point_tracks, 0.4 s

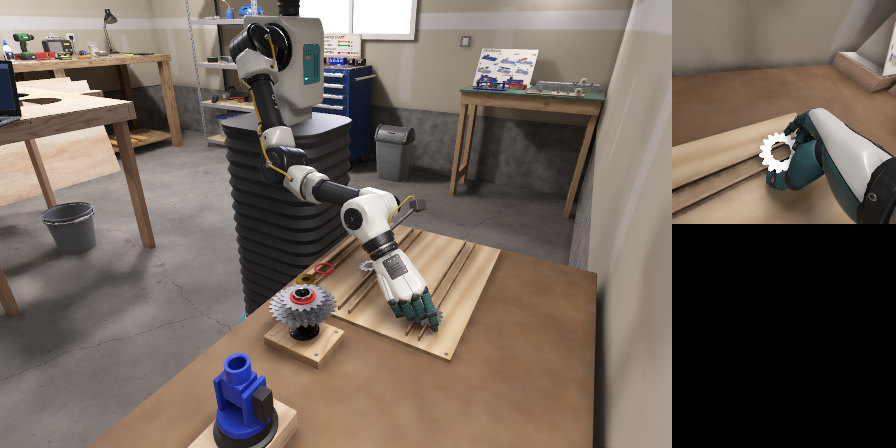R 171 171 770, 40 78 48, 24 42 -88, 44, tips 15 7 125, 15 87 126, 6 44 74, -10 40 66, -21 39 60. Base. Camera 1300, 0 -90 -44
0: (403.3, 266.2, 0.712)
1: (416.3, 301.5, 0.797)
2: (430.6, 321.6, 0.742)
3: (0.015, 0.007, 0.125)
4: (0.015, 0.087, 0.126)
5: (0.006, 0.044, 0.074)
6: (-0.010, 0.040, 0.066)
7: (-0.021, 0.039, 0.060)
base: (0.000, 0.000, 0.000)

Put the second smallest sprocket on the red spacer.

0: (403.3, 266.1, 0.712)
1: (418.1, 304.0, 0.790)
2: (428.6, 318.7, 0.749)
3: (0.015, 0.015, 0.125)
4: (0.015, 0.079, 0.126)
5: (0.006, 0.044, 0.069)
6: (-0.010, 0.040, 0.061)
7: (-0.021, 0.039, 0.055)
